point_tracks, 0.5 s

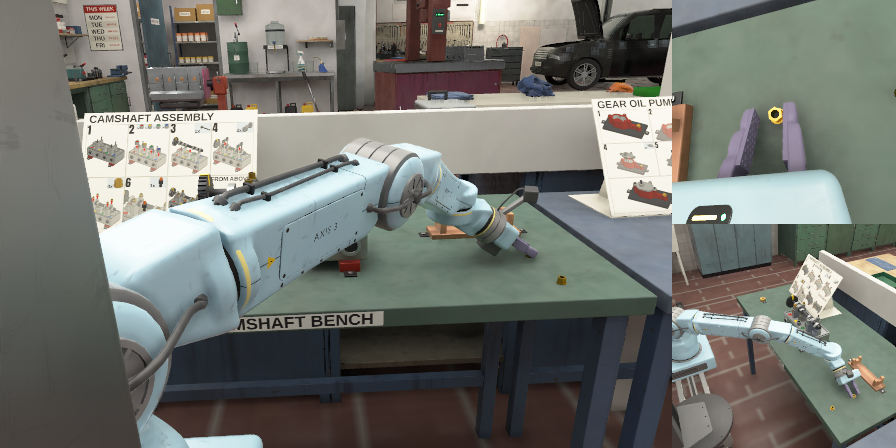R 372 51 948, 84 48 25, 8 34 -94, 26. Base. Camera 395, -2 -94 -34
0: (480.7, 219.5, 0.917)
1: (523.0, 245.0, 0.969)
2: (533.8, 254.4, 0.926)
base: (0.000, 0.000, 0.000)

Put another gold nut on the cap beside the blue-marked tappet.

0: (480.0, 219.0, 0.920)
1: (524.4, 246.3, 0.963)
2: (530.7, 251.8, 0.938)
